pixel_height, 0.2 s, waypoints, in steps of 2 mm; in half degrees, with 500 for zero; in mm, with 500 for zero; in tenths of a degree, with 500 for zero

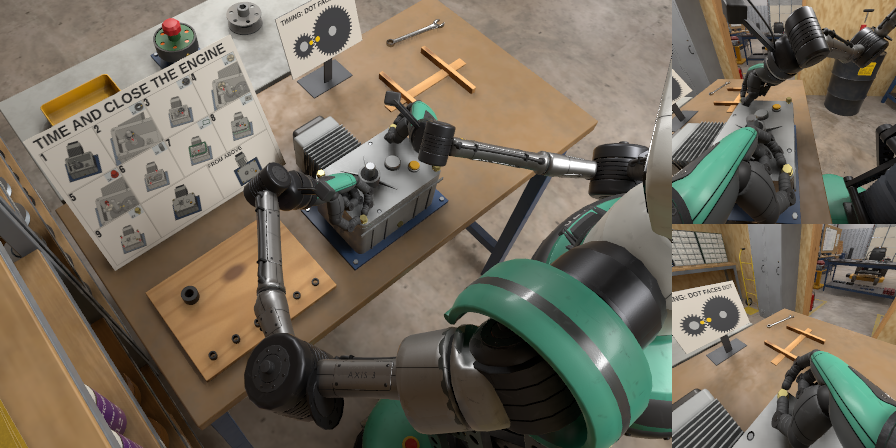R 119 921 756, -49 82 29, 51 0 86, 2, tips 18 35 105, 19 60 109, 7 45 63, -10 42 56, -22 42 51. L 53 923 542, 49 82 -30, -52 0 -85, 2, tips 17 -35 105, 20 -59 108, 7 -45 63, -10 -43 56, -22 -41 51. Base. Camera 1926, 0 87 50, 100 0 0

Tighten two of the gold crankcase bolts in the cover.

R391130502500499500504t500497501i499503500m500499501r500500500l501499500 L362221501500499500504t501503500i499496501m500501500r500500500l501501501 B500500500
